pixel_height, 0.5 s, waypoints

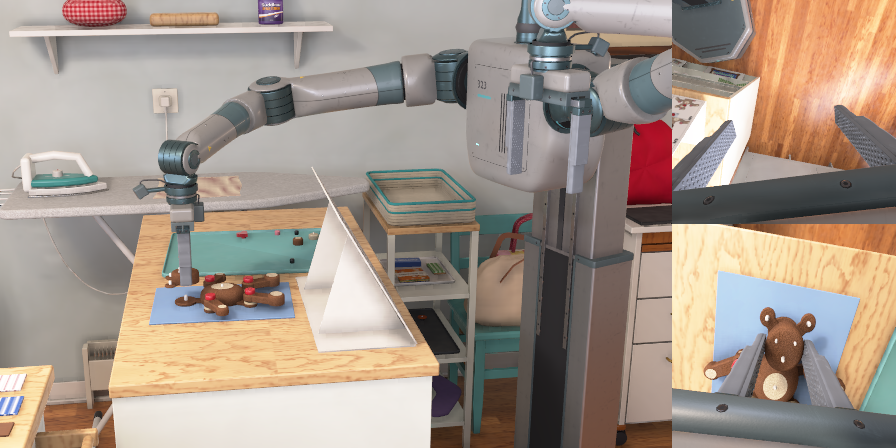R -325 670 1858, 0 100 1, -15 -1 99, 46. L 320 339 1389, 0 100 0, 48 0 -87, 128. Base. Camera 736, 0 29 96, 100 1 0

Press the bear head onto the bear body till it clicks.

R185275065499502501496 L542174398500500500500 B500500500
